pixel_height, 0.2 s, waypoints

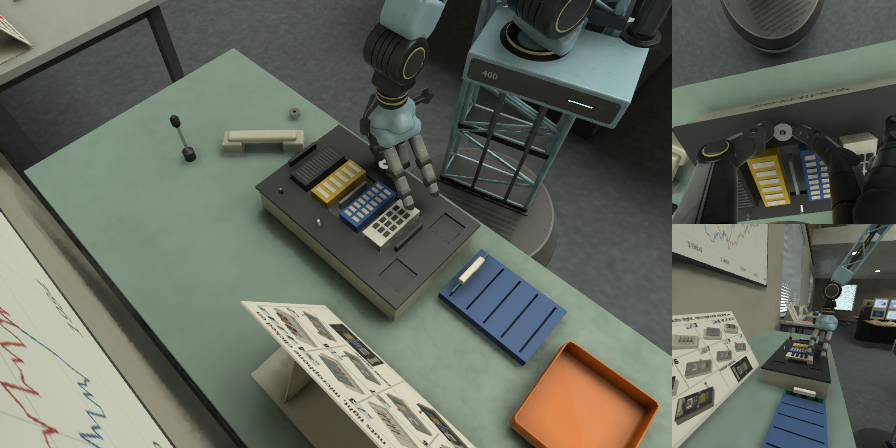R 85 794 681, 0 100 0, 51 0 -86, 23, tips 0 -25 177, 30 126 156, 0 21 179, -30 126 156. Base. Camera 899, -2 84 55, 100 3 0

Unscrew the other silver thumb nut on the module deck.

R385161104499451500485t500511499i500500500m500492497r500500500 B500500500
